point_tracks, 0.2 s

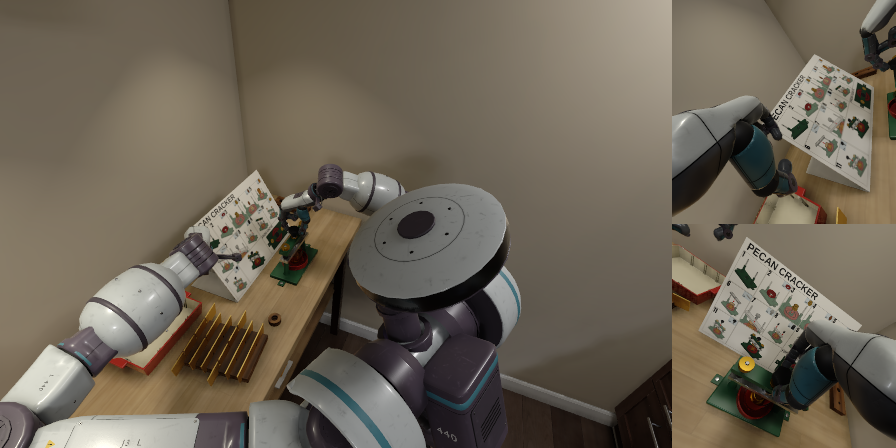R -149 16 1291, -7 77 63, -93 -28 23, 19, tips 21 31 153, 23 85 154, 9 56 87. L -399 100 1081, -25 55 80, 30 82 -48, 23, tips 24 -28 133, 25 -89 136, 9 -54 93. Base. Camera 1011, 6 -78 -63
0: (293.1, 200.1, 1.215)
1: (298.1, 229.0, 1.287)
2: (288.1, 225.9, 1.296)
3: (0.021, 0.031, 0.153)
4: (0.023, 0.085, 0.154)
5: (0.009, 0.056, 0.087)
10: (199.1, 235.4, 0.986)
11: (202.1, 262.9, 1.071)
12: (200.2, 250.4, 1.092)
13: (0.024, -0.028, 0.133)
14: (0.025, -0.089, 0.136)
15: (0.009, -0.054, 0.093)
base: (0.000, 0.000, 0.000)

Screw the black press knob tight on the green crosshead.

0: (292.9, 200.2, 1.214)
1: (298.8, 229.3, 1.285)
2: (287.2, 225.7, 1.295)
3: (0.022, 0.027, 0.153)
4: (0.024, 0.090, 0.154)
5: (0.009, 0.056, 0.086)
10: (199.0, 235.5, 0.985)
11: (202.0, 263.0, 1.071)
12: (200.1, 250.5, 1.091)
14: (0.025, -0.089, 0.135)
15: (0.009, -0.055, 0.092)
